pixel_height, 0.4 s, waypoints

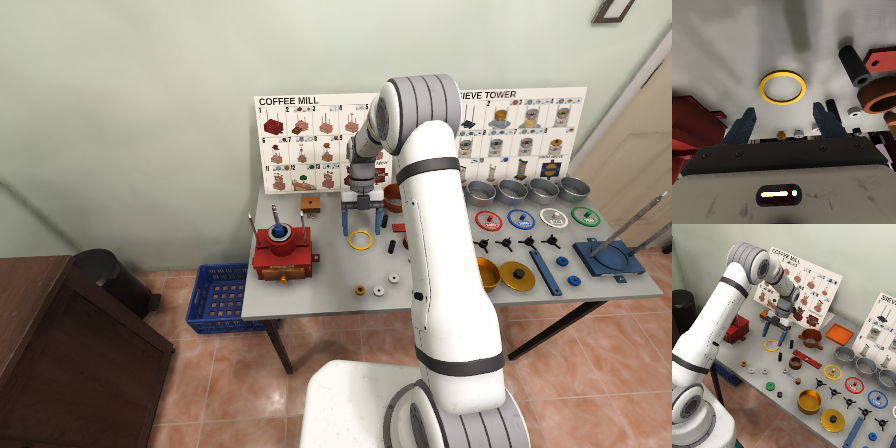R 72 683 531, 2 87 -48, 100 0 5, 80. Base. Camera 731, 0 78 63, 100 0 0

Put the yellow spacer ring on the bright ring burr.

R360236016500500500500 B500500500
